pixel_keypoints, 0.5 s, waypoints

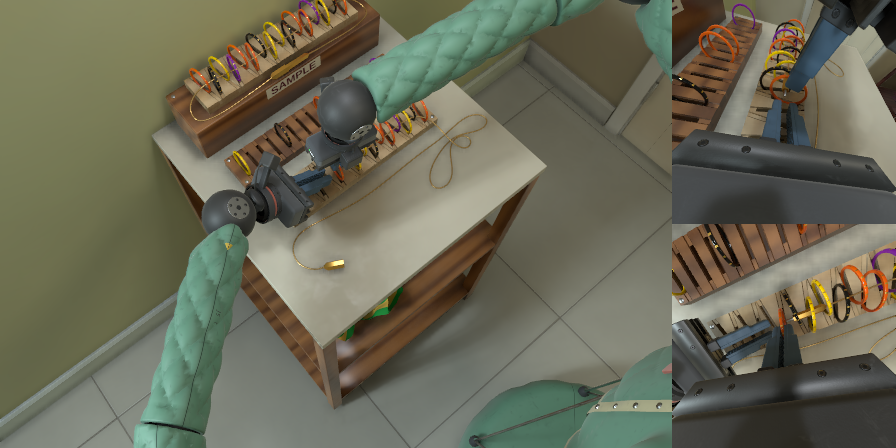R 2 -112 1094, -7 27 96, 86 -47 19, 3. L -26 -85 1118, 71 -35 61, 63 70 -33, 10. Camera 1017, -2 -42 -91

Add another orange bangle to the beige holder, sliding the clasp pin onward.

R505369506492415504510402507 L435461500491439499479420501
